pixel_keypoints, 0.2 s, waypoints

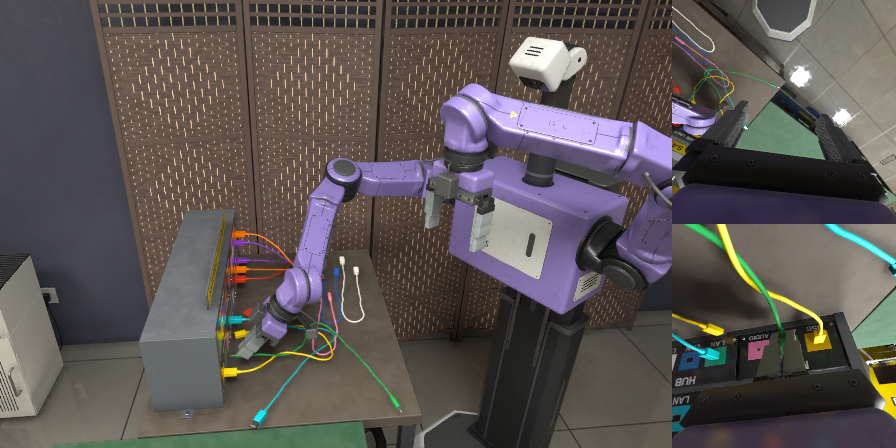R -201 280 1113, -63 72 30, 11 46 -88, 8. L 208 13 882, -2 89 46, 59 38 -71, 94. Camera 821, 1 -89 -46

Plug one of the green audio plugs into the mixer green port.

R439633498408682495407691502 L625414500
